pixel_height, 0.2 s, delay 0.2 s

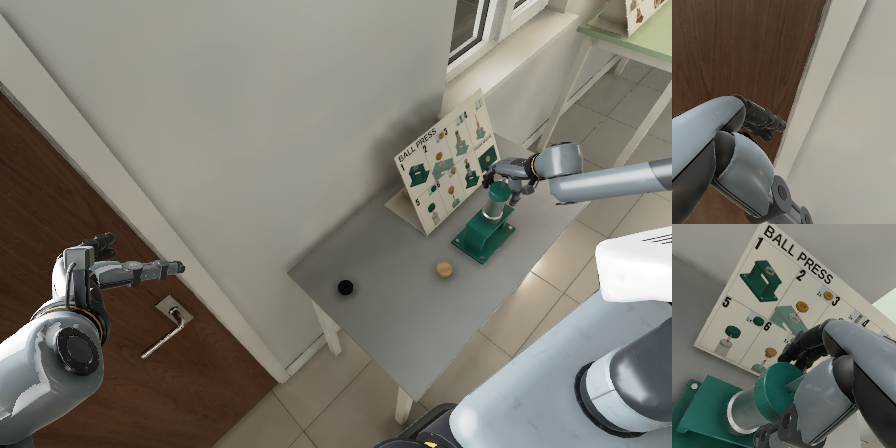R 365 871 684, 1 100 -1, -54 1 84, 69, tips 17 4 124, 27 89 125, 6 89 125, -13 41 67. L -307 421 259, 29 66 69, 94 -5 -35, 96, tips 17 13 122, 29 -106 123, 6 -107 125, -18 -107 121. Camera 1102, -8 82 57, 99 10 0

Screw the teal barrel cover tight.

R500191232500503500477t500513500i499488500m500487500r500500500 L137257682t500500500i500500500m500500500
